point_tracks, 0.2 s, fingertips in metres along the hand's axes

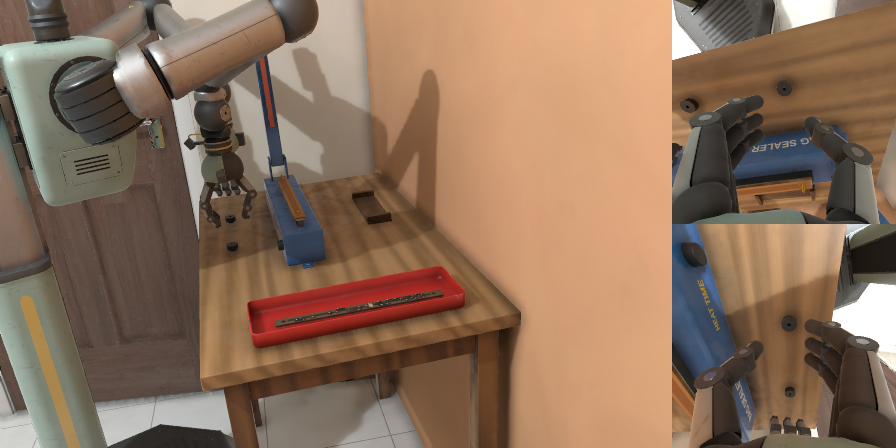R -239 -21 1342, 10 92 38, -97 18 -18, 48, tips 0 -33 145, 23 32 147, 0 32 147, -23 32 147. L -267 -100 1503, 10 92 38, 7 -38 92, 48, tips 0 33 145, 23 -32 147, 0 -32 147, -23 -32 146. Base. Camera 554, -9 -92 -38
0: (220.7, 163.0, 1.296)
1: (244.6, 211.1, 1.348)
2: (214.7, 216.2, 1.336)
3 thumb: (0.000, -0.033, 0.145)
4 index: (0.023, 0.032, 0.147)
5 middle: (0.000, 0.032, 0.147)
6 ring: (-0.023, 0.032, 0.147)
10: (222.0, 137.8, 1.458)
11: (233.1, 179.6, 1.534)
12: (226.8, 188.2, 1.472)
13 thumb: (0.000, 0.033, 0.145)
14 index: (0.023, -0.032, 0.147)
15 middle: (0.000, -0.032, 0.147)
16 ring: (-0.023, -0.032, 0.146)
base: (0.000, 0.000, 0.000)

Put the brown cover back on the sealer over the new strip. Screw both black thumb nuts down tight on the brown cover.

0: (220.7, 174.0, 1.304)
1: (244.5, 221.4, 1.356)
2: (214.6, 226.6, 1.344)
3 thumb: (0.000, -0.034, 0.145)
4 index: (0.023, 0.032, 0.146)
10: (219.3, 150.8, 1.473)
11: (227.6, 191.8, 1.550)
12: (226.9, 200.3, 1.487)
16 ring: (-0.023, -0.031, 0.146)
